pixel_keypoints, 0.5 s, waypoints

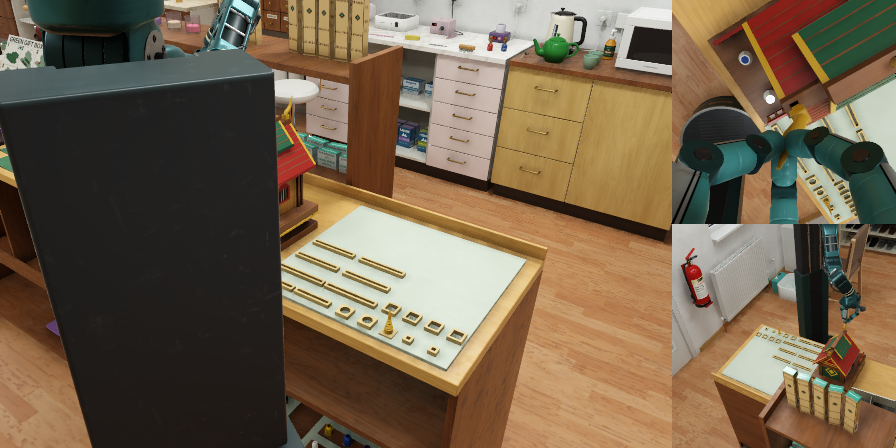R -240 -235 1274, 9 84 54, 99 -3 -11, 1, tips 0 -9 151, 8 5 152, -7 4 152. Base. Camera 1627, 2 -87 -50

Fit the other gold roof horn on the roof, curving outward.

R379263502388343501394343502t499512494i486494492m516487488 B500500500
